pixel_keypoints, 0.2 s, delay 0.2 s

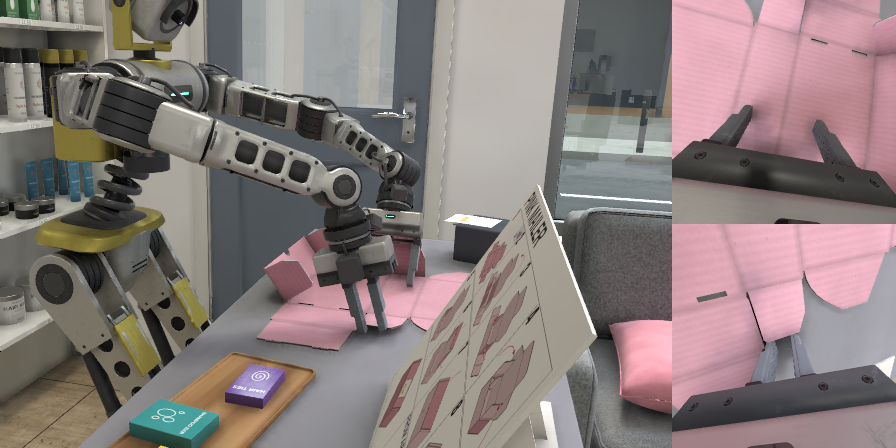R 52 146 949, 25 95 15, 94 -20 -29, 20. L 86 95 1154, -17 94 -29, -96 -9 25, 85. Base. Camera 392, 3 -97 -25

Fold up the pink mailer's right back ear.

R517513506524630509550623506 L555494501516582502576593501 B500500500
